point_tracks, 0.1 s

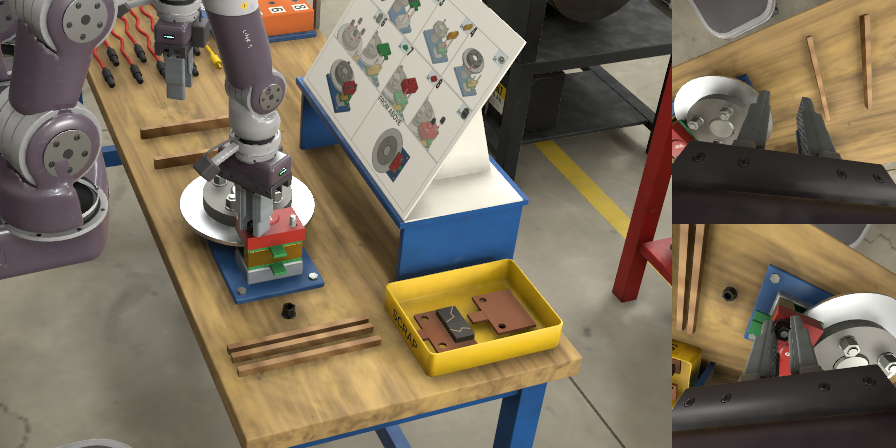R -118 -2 1611, -5 80 59, -83 -37 42, 16. L -246 -219 1765, -6 81 59, 15 -58 80, 31. Base. Camera 1070, 6 -81 -59
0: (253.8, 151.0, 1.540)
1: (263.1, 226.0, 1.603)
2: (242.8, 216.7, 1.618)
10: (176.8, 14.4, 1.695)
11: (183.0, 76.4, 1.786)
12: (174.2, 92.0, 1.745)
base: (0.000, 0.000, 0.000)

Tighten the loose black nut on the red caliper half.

0: (254.4, 151.2, 1.541)
1: (256.5, 225.3, 1.605)
2: (250.4, 217.8, 1.618)
10: (176.9, 14.3, 1.695)
11: (183.0, 76.4, 1.786)
12: (174.3, 91.9, 1.745)
